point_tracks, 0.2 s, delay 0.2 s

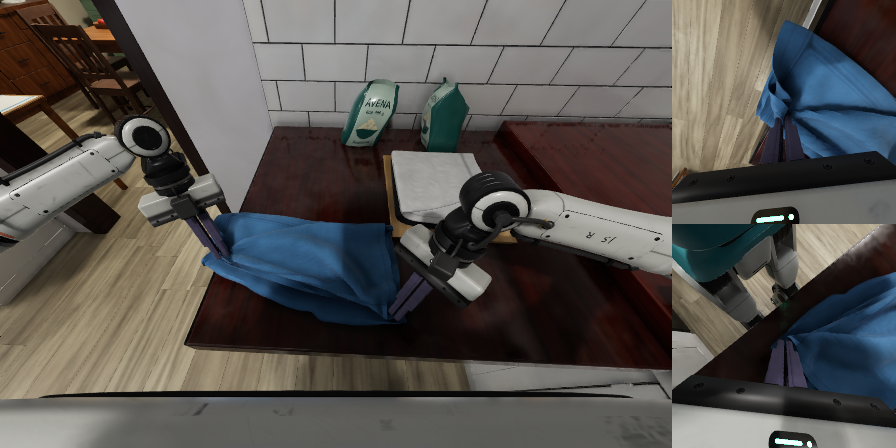R 121 166 432, -28 75 60, -63 -61 47, 3. L -264 62 512, 16 78 61, 86 -41 30, 5. Base. Head 0 52. Camera 1322, 0 -62 -78
0: (430.7, 270.3, 0.360)
1: (402.2, 313.9, 0.426)
2: (393.1, 304.5, 0.437)
10: (190.3, 207.0, 0.439)
11: (224.9, 247.7, 0.516)
12: (213.8, 252.6, 0.508)
base: (0.000, 0.000, 0.000)
head: (0.000, 0.900)

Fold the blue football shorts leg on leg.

0: (432.6, 270.8, 0.358)
1: (410.6, 321.2, 0.417)
2: (389.5, 299.4, 0.442)
10: (188.1, 207.4, 0.438)
11: (228.7, 245.4, 0.520)
12: (204.5, 256.1, 0.502)
head: (0.002, 0.900)
